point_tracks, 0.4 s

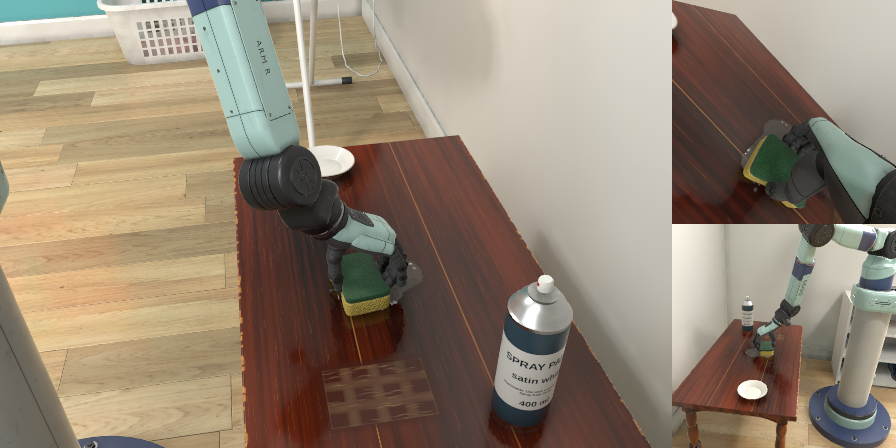R 39 76 941, 3 80 60, 92 -25 29, 49, tips 16 11 125, 21 75 126, 4 74 125, -13 70 122, -28 85 109. Camera 1095, -3 -80 -60
0: (362.0, 207.6, 0.869)
1: (340.2, 282.5, 0.931)
2: (383.9, 269.2, 0.951)
3: (0.016, 0.011, 0.125)
4: (0.021, 0.075, 0.126)
5: (0.004, 0.074, 0.125)
6: (-0.013, 0.070, 0.122)
7: (-0.028, 0.085, 0.109)

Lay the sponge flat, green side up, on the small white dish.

0: (388.1, 207.4, 0.868)
1: (369.6, 280.8, 0.932)
2: (403.2, 270.4, 0.948)
3: (0.015, 0.018, 0.125)
4: (0.021, 0.072, 0.126)
5: (0.004, 0.073, 0.125)
6: (-0.013, 0.068, 0.121)
